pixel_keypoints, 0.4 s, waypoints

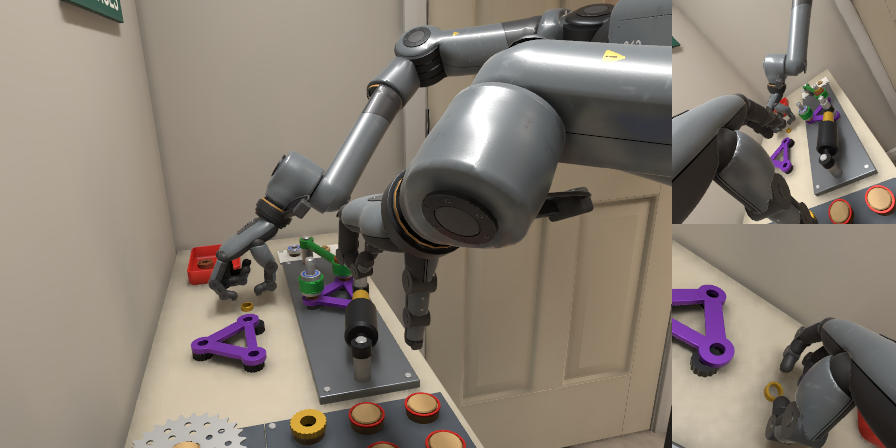R -152 124 846, 7 98 19, -98 11 -18, 15, tips 17 25 108, 26 68 109, 6 44 75, -13 41 66. L 48 63 483, -7 80 59, 37 57 -73, 96, tips 17 13 122, 29 -106 123, 6 -107 125, -13 -40 67. Base. Camera 395, -5 -95 -31

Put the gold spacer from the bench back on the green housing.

R403525509419624508402628509t500500500i500499500m500500500r500500500 L566439501t500500500i500500500m500500500r500500500 B500500500
